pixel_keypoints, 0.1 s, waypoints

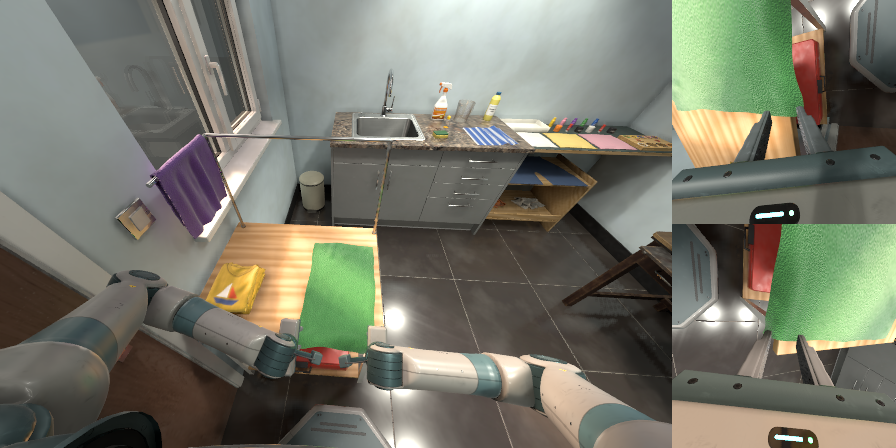R 111 384 717, 3 33 94, 7 -94 33, 43. L -124 371 731, 3 34 94, -7 94 -33, 43. Base. Head 4 45. Camera 1629, 0 -71 -71

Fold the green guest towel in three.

R538709470533702487534665477 L451697470459693487461656476 B500500500 E500504
